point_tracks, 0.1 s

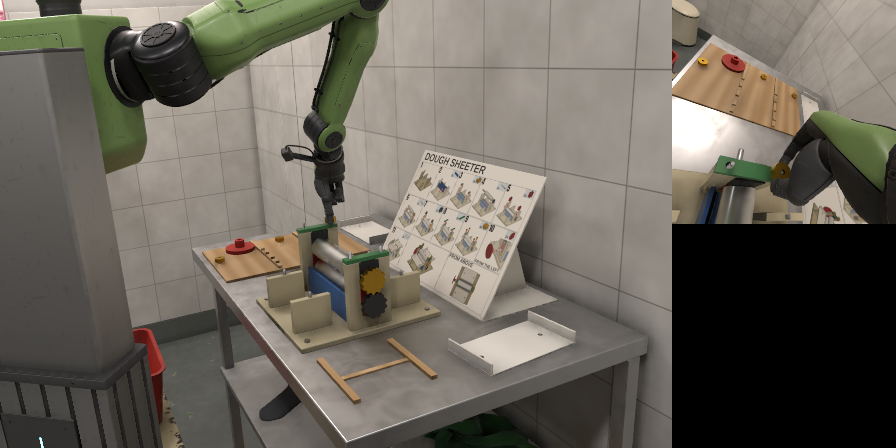R -13 -15 1343, 15 97 20, -4 -20 98, 8, tips 15 30 124, 16 62 124, 6 44 70, -10 40 62. Base. Camera 533, -6 -96 -28
0: (321.0, 162.3, 1.319)
1: (329.3, 217.4, 1.329)
2: (329.0, 215.0, 1.356)
3: (0.015, 0.030, 0.124)
4: (0.016, 0.062, 0.124)
5: (0.006, 0.044, 0.070)
6: (-0.010, 0.040, 0.062)
base: (0.000, 0.000, 0.000)

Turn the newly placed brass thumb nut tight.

0: (320.7, 161.9, 1.319)
1: (329.0, 216.6, 1.333)
2: (328.8, 214.9, 1.353)
3: (0.019, 0.063, 0.109)
4: (0.021, 0.032, 0.110)
5: (0.006, 0.044, 0.067)
6: (-0.010, 0.040, 0.059)
